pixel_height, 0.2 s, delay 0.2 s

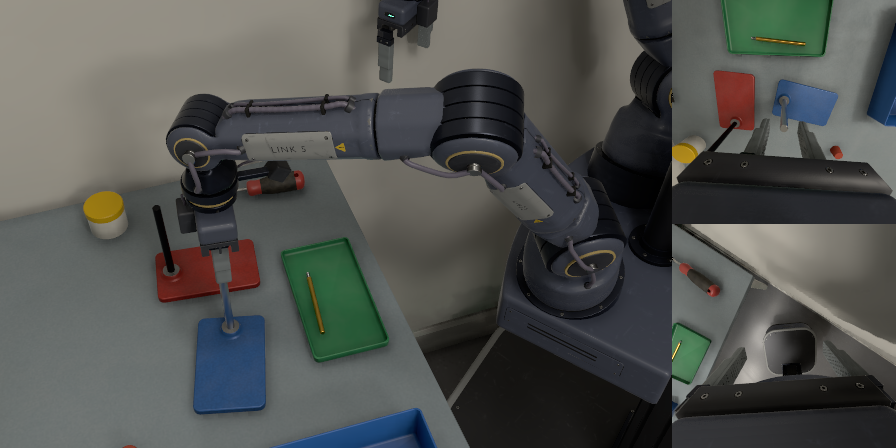R 109 765 1124, 0 100 0, 57 0 82, 110. L -163 809 713, -2 100 0, 22 0 -98, 40. Camera 975, -1 72 69, 100 1 0

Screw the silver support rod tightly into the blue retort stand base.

R405056210500500500500 L249239203498500526500
